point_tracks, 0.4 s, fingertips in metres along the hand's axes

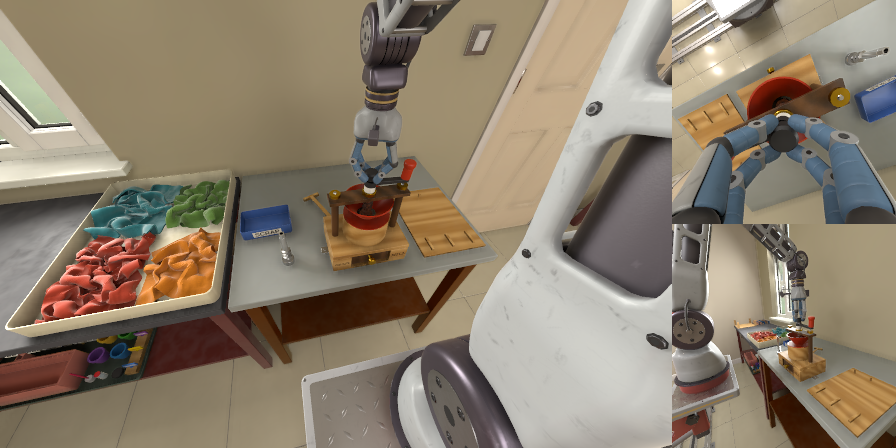R 83 -121 537, 0 68 73, -98 -15 14, 10, tips 19 -13 146, 18 13 146, -18 9 146, -18 -11 145. Camera 583, 0 -68 -73
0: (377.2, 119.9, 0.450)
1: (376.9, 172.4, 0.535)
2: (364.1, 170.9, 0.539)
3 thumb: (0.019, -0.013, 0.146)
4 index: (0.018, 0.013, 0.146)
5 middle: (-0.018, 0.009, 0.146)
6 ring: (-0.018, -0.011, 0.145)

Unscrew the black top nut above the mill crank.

0: (377.3, 119.8, 0.447)
1: (373.4, 170.1, 0.539)
2: (367.5, 173.4, 0.531)
3 thumb: (0.019, -0.002, 0.142)
4 index: (0.018, -0.005, 0.138)
5 middle: (-0.018, -0.004, 0.139)
6 ring: (-0.018, -0.001, 0.141)
